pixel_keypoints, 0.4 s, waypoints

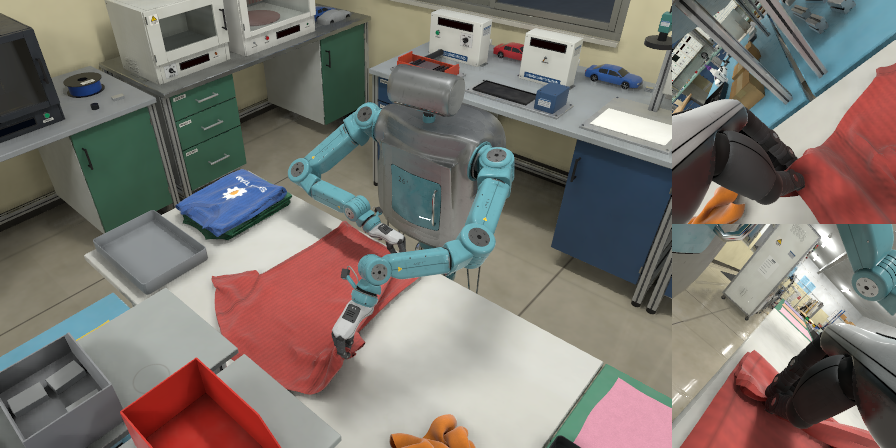R 210 118 1781, 34 89 30, 63 2 -77, 0, tips 14 36 124, 21 45 124, 6 47 125. L 22 315 1382, 0 84 55, 56 -46 69, 0, tips 15 -34 124, 21 -50 126, 5 -49 126. Base. Camera 1204, -4 -80 -60

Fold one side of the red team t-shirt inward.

R553504500t504527488i497483491m499490494 L494610517496662515491668515t504468485i497521490m500513493 B500500500
